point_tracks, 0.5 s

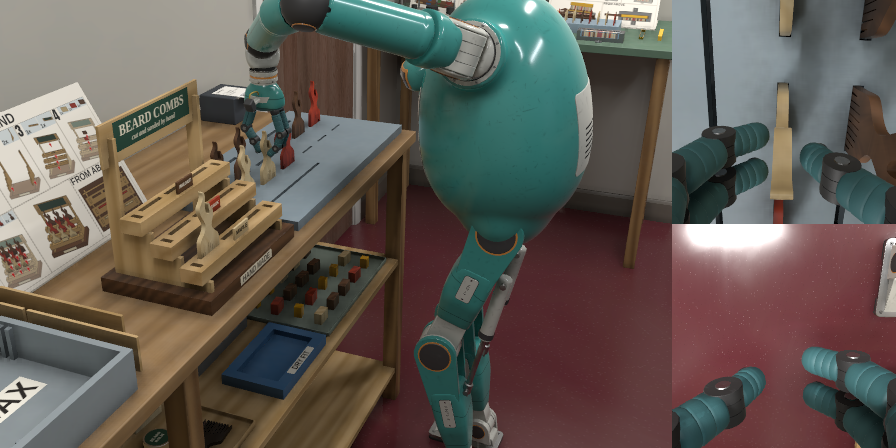R 475 58 2423, -1 89 45, -38 41 -83, 21, tips 0 -20 146, 12 18 146, -12 18 146. L -153 -169 1818, 0 90 43, -92 -17 36, 18, tips 0 18 146, 12 -17 147, -12 -17 147. Base. Camera 1586, -1 -90 -43
0: (501.5, 205.7, 2.369)
1: (499.0, 239.7, 2.440)
2: (495.9, 245.8, 2.406)
3: (0.000, -0.020, 0.146)
4: (0.012, 0.018, 0.146)
5: (-0.012, 0.018, 0.146)
10: (263.1, 93.1, 1.767)
11: (257.5, 145.0, 1.825)
12: (272.8, 147.3, 1.812)
13: (0.000, 0.018, 0.146)
14: (0.012, -0.017, 0.147)
15: (-0.012, -0.017, 0.147)
base: (0.000, 0.000, 0.000)

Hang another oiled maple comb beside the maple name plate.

10: (263.1, 93.0, 1.767)
11: (261.0, 145.5, 1.822)
12: (269.1, 146.7, 1.815)
13: (0.000, 0.008, 0.146)
14: (0.012, -0.006, 0.147)
15: (-0.012, -0.007, 0.147)
